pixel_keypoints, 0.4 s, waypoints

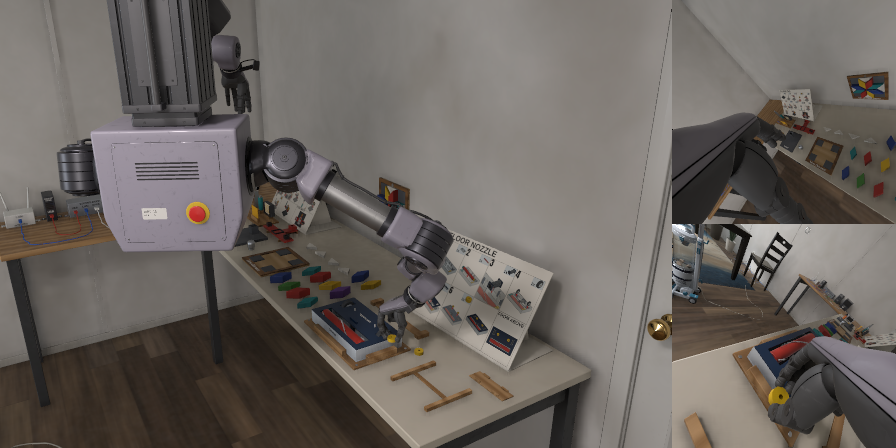R 158 318 1674, 1 94 35, -80 -21 56, 21, tips 16 26 125, 22 62 126, 5 62 125, -12 41 59, -27 39 54. L -291 -352 1837, 2 94 35, -1 35 -94, 96, tips 15 12 123, 26 -105 124, 5 -106 125, -16 -106 122, -40 -102 103. Base. Camera 967, -2 -94 -35

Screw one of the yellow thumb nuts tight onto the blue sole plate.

R546590534549645539540643527t501512497i500494498m500494497r500501497l500501498 L404273500 B500500500
